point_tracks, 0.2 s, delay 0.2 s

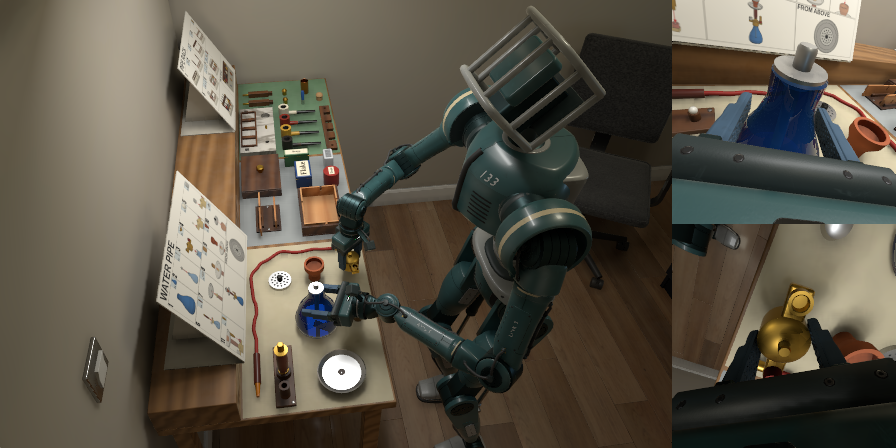R 40 103 1631, -1 71 70, -67 51 -53, 54. L -64 201 1483, -94 -5 33, 28 -69 67, 73. Base. Camera 1291, 0 -70 -71
0: (350.1, 229.5, 1.547)
1: (357.1, 251.7, 1.651)
2: (340.3, 265.6, 1.612)
10: (354.2, 303.9, 1.443)
11: (316.0, 285.9, 1.514)
12: (305.3, 313.3, 1.452)
base: (0.000, 0.000, 0.000)

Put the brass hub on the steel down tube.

0: (346.2, 228.4, 1.514)
1: (344.8, 249.8, 1.622)
2: (345.4, 266.7, 1.576)
10: (354.1, 305.3, 1.447)
11: (315.5, 288.9, 1.516)
12: (305.9, 313.4, 1.460)
